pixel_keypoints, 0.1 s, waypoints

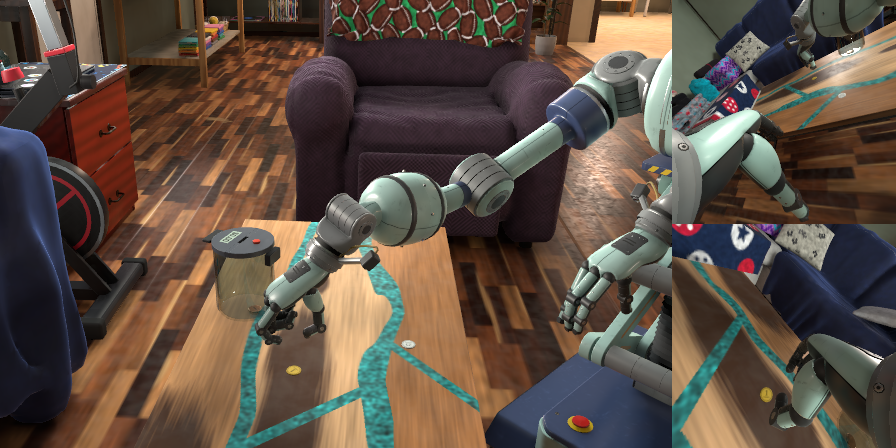R -70 188 1072, -1 91 41, -93 15 -35, 21, tips 17 22 106, 17 72 108, 7 44 74, -10 41 66. L 389 132 1000, -7 92 39, 92 -10 38, 96, tips 15 12 123, 21 -106 124, 4 -106 125, -13 -107 122. Camera 1083, 1 -91 -41

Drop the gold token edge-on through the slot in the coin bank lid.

R454579502469672503443681501t500499500i500500500m500500500r500500500 L777522499787622500728639499
